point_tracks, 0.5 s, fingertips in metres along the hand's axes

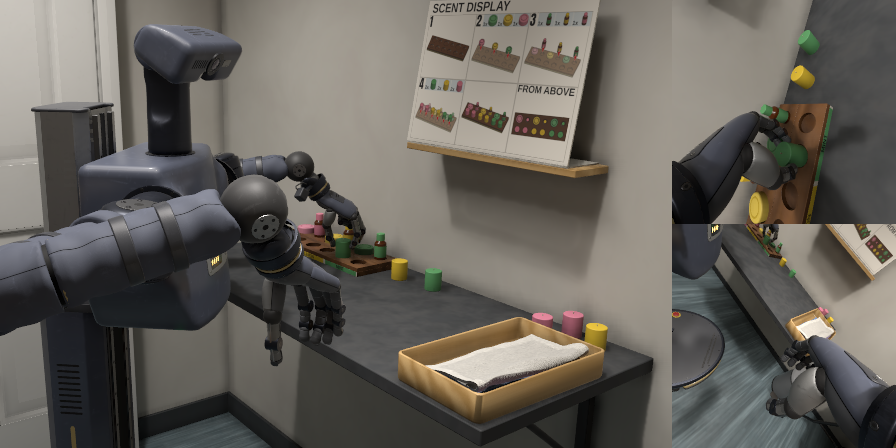R -54 150 938, -2 97 24, 48 -20 85, 62, tips 15 9 125, 21 85 125, 4 85 126, -13 86 122, -27 88 109. L 16 46 1850, 1 89 46, -100 -3 9, 31, tips 15 -25 124, 24 -71 125, 6 -71 125, -10 -42 56, -22 -42 51. Base. Camera 1342, 1 -97 -24
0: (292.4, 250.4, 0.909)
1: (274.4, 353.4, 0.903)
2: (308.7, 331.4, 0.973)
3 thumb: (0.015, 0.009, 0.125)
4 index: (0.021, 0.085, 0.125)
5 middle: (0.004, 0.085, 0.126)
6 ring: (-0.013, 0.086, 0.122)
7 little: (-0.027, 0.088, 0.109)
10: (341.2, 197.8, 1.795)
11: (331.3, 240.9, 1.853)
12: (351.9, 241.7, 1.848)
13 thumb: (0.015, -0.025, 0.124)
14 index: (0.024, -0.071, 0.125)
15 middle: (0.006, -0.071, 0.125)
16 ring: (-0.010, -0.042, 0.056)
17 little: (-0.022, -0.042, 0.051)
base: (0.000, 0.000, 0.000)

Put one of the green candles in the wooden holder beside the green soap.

0: (292.3, 250.5, 0.909)
1: (274.3, 353.6, 0.903)
2: (308.7, 331.3, 0.973)
4 index: (0.021, 0.086, 0.125)
5 middle: (0.004, 0.086, 0.126)
10: (341.2, 200.3, 1.796)
11: (334.2, 243.4, 1.854)
12: (349.0, 244.0, 1.850)
13 thumb: (0.016, -0.038, 0.121)
14 index: (0.023, -0.065, 0.124)
15 middle: (0.006, -0.066, 0.123)
16 ring: (-0.010, -0.042, 0.057)
